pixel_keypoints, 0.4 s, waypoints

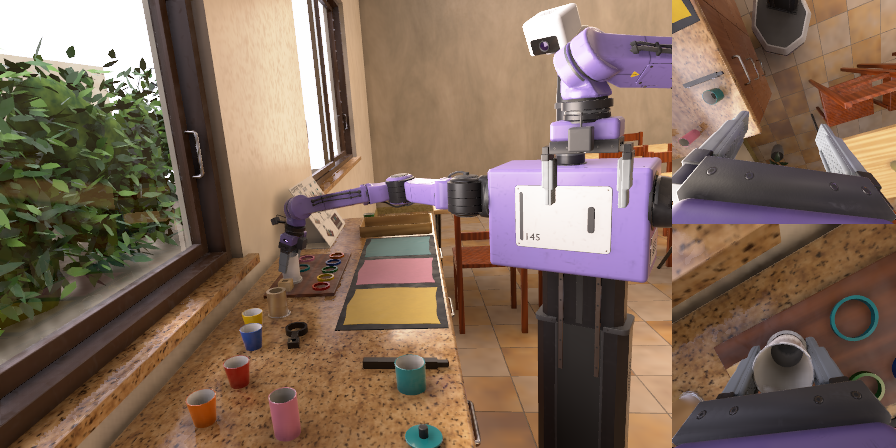R -160 141 1568, -19 92 34, 44 -24 87, 60. L 397 -42 741, 10 97 23, 77 7 -63, 94. Base. Camera 543, -10 -97 -23

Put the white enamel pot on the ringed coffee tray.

R457515501447569504458559498 L748345500 B500500500
